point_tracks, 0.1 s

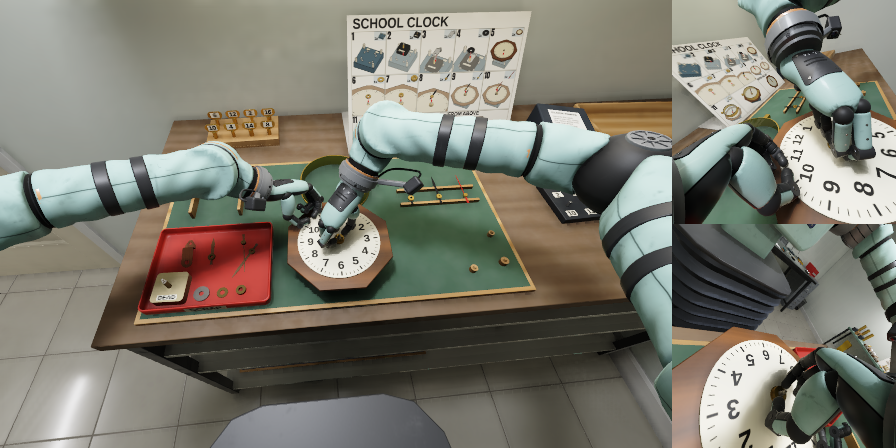R 4 28 538, -1 59 81, -75 54 -39, 6, tips 14 25 90, 15 51 91, 5 36 58. L -46 -5 565, 38 76 53, -64 63 -44, 0, tips 14 -31 90, 16 -48 91, 5 -37 62. Base. Head -5 46. Camera 521, 1 -58 -81
0: (337.9, 194.5, 0.441)
1: (342.2, 234.3, 0.543)
2: (331.6, 242.2, 0.533)
3: (0.014, 0.025, 0.090)
4: (0.015, 0.051, 0.091)
5: (0.005, 0.036, 0.058)
10: (281.4, 166.6, 0.502)
11: (307.4, 223.9, 0.561)
12: (314.5, 217.4, 0.570)
13: (0.014, -0.031, 0.090)
14: (0.016, -0.048, 0.091)
15: (0.005, -0.037, 0.062)
base: (0.000, 0.000, 0.000)
head: (-0.086, 0.801)

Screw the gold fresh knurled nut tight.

0: (339.2, 194.7, 0.441)
1: (342.6, 236.8, 0.540)
2: (332.0, 239.1, 0.537)
3: (0.015, 0.028, 0.089)
4: (0.015, 0.049, 0.090)
10: (281.5, 166.8, 0.502)
11: (307.4, 224.2, 0.561)
12: (314.7, 217.5, 0.570)
14: (0.016, -0.048, 0.092)
15: (0.005, -0.037, 0.063)
